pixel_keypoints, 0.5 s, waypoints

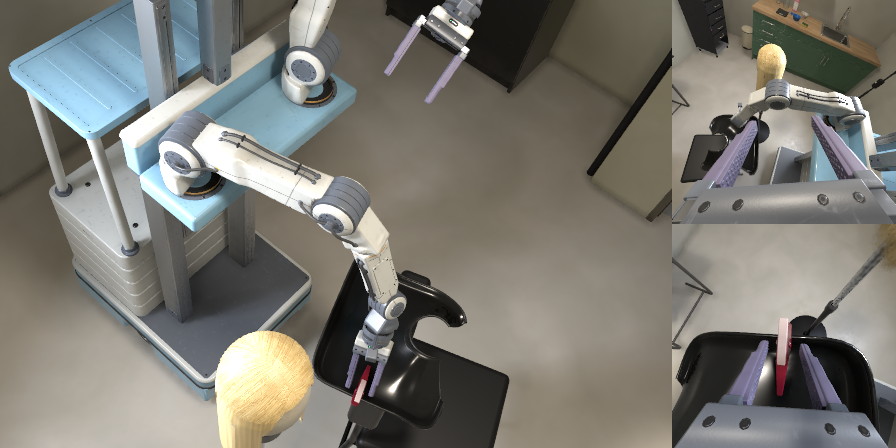R 58 379 1583, -22 87 44, -93 -32 16, 46. L 137 -258 1245, -56 82 13, -83 -53 -17, 80. Camera 2377, 12 -55 -83

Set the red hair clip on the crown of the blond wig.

R536681500530745502518738499 L611205500
